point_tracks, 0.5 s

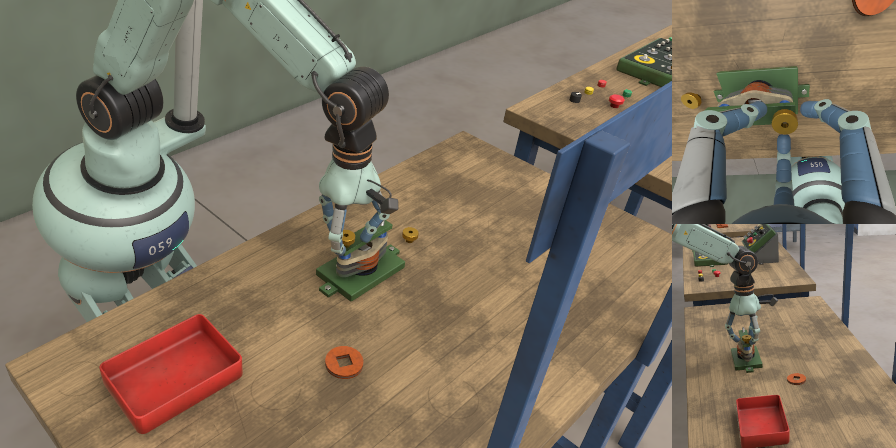R 18 20 1095, -4 79 62, -99 7 -15, 45, tips 0 -31 146, 26 15 146, -26 15 147. Base. Camera 791, 5 -79 -61
0: (349.6, 174.6, 1.021)
1: (364.8, 233.6, 1.100)
2: (326.3, 236.4, 1.090)
3: (0.000, -0.031, 0.146)
4: (0.026, 0.015, 0.146)
5: (-0.026, 0.015, 0.147)
base: (0.000, 0.000, 0.000)

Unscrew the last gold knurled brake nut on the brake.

0: (349.4, 174.1, 1.021)
1: (359.8, 238.4, 1.089)
2: (331.8, 231.1, 1.101)
3: (0.000, -0.022, 0.146)
4: (0.020, 0.011, 0.146)
5: (-0.018, 0.010, 0.147)
